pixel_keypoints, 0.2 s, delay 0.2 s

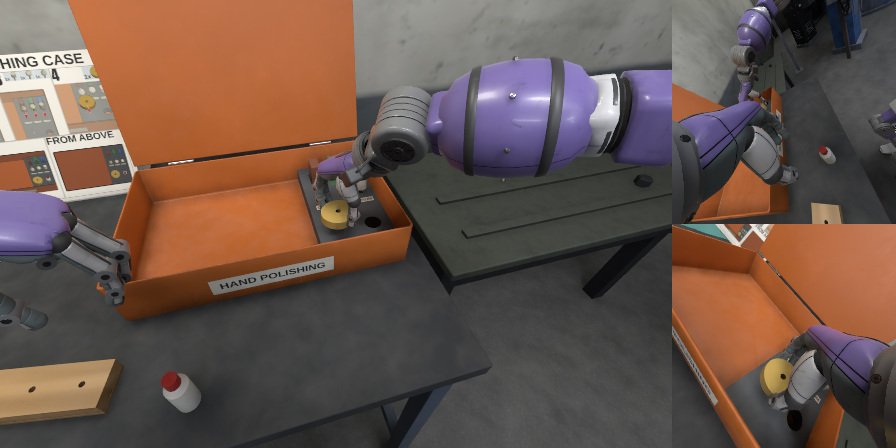R 3 -24 560, 1 72 69, -64 -53 56, 51, tips 15 13 124, 23 79 125, 6 79 125, -10 43 56. L -242 72 287, 0 72 70, -87 35 -36, 46, tips 15 -16 125, 24 -78 126, 6 -77 125, -10 -40 66. Base. Head -12 44. Camera 454, 0 -72 -69

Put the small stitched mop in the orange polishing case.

R501395509511494515491470500t501517498i499492499m500492498r500501500 L137466500198638503275594497t500500500r500500499 B500500500 E500500
